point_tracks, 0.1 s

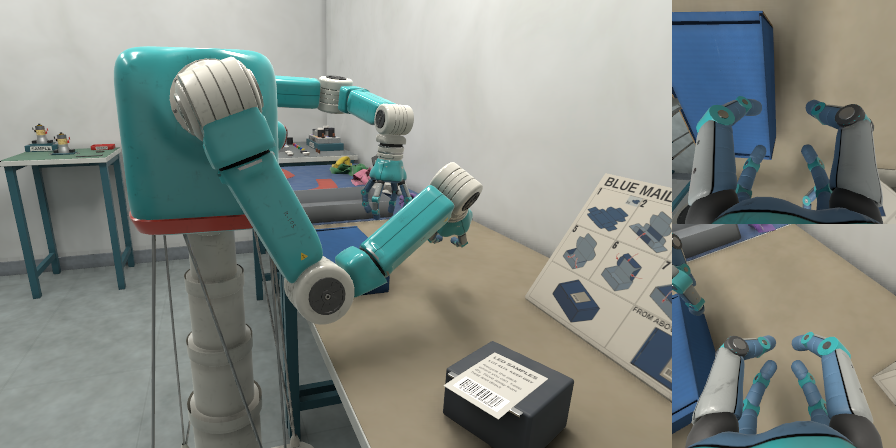R 241 17 955, 17 36 92, 54 74 -39, 29, tips 0 -21 123, 21 0 123, 0 21 123, -21 0 123. L 115 -30 1055, -7 96 28, 50 -20 84, 66, tips 0 40 123, 40 0 123, 0 -40 123, -39 0 123. Base. Camera 1229, 0 -96 -29
0: (450.4, 209.0, 0.846)
1: (439.3, 222.3, 0.965)
2: (454.0, 239.5, 0.946)
3: (0.000, -0.021, 0.123)
4: (0.021, 0.000, 0.123)
5: (0.000, 0.021, 0.123)
6: (-0.021, 0.000, 0.123)
10: (388.7, 160.2, 1.022)
11: (390.6, 207.3, 1.091)
12: (375.8, 213.9, 1.019)
13: (0.000, 0.040, 0.123)
14: (0.040, 0.000, 0.123)
15: (0.000, -0.040, 0.123)
16: (-0.039, 0.000, 0.123)
base: (0.000, 0.000, 0.000)

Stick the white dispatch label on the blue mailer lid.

0: (447.9, 219.6, 0.784)
1: (436.9, 230.1, 0.904)
2: (452.1, 249.2, 0.886)
3: (0.000, -0.022, 0.123)
4: (0.021, 0.000, 0.124)
5: (0.000, 0.022, 0.123)
10: (388.7, 160.2, 1.022)
11: (390.7, 207.3, 1.091)
12: (375.8, 214.0, 1.019)
14: (0.039, 0.000, 0.123)
15: (0.000, -0.039, 0.124)
16: (-0.040, 0.000, 0.123)
